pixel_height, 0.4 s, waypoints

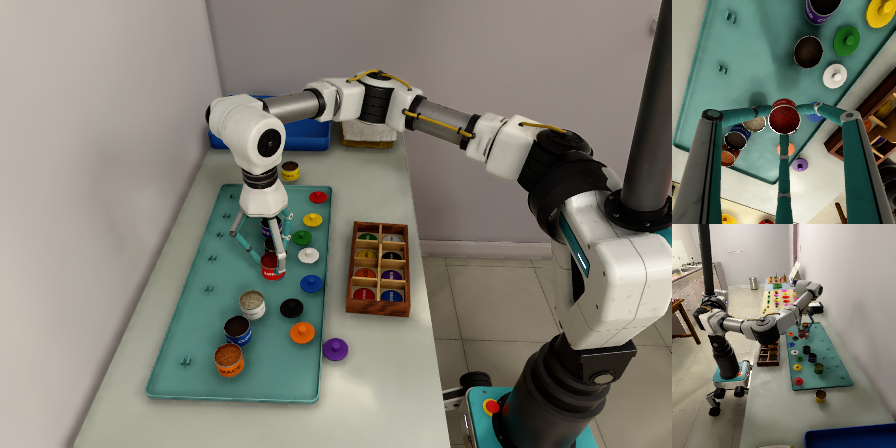R -129 654 615, 0 100 0, 100 0 -4, 42, tips 0 -26 199, 23 14 199, -25 15 199. Base. Camera 753, 0 67 74, 100 0 0

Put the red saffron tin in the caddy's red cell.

R358257128500500498486t500518495i476485491m524485491 B500500500
